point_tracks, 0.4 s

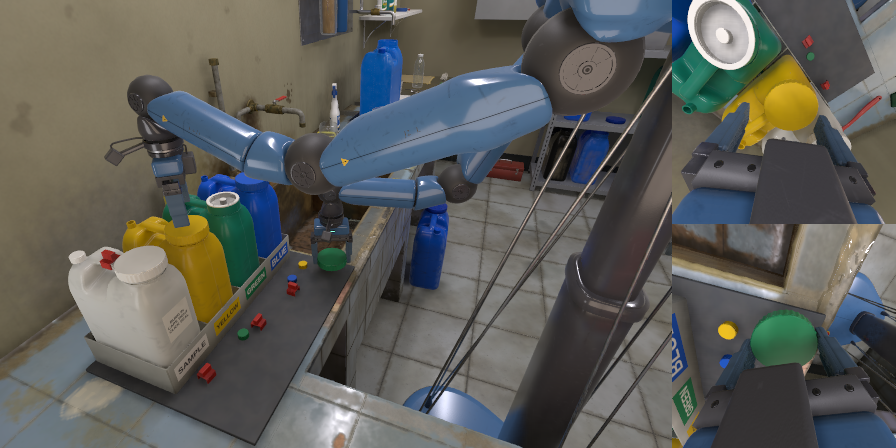R -12 98 1088, 0 85 53, 100 -3 5, 86. L -320 -33 772, 1 84 53, 31 51 -81, 94. Base. Camera 1039, -1 -85 -53
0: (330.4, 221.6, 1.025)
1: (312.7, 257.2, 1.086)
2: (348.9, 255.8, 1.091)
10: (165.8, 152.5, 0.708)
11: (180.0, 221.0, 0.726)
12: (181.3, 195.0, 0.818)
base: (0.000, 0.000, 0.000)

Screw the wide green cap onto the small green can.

0: (329.4, 221.9, 1.026)
1: (313.6, 257.4, 1.087)
2: (346.3, 256.0, 1.092)
10: (164.5, 153.3, 0.710)
11: (178.7, 221.6, 0.728)
12: (180.3, 195.7, 0.820)
base: (0.045, 0.013, -0.093)
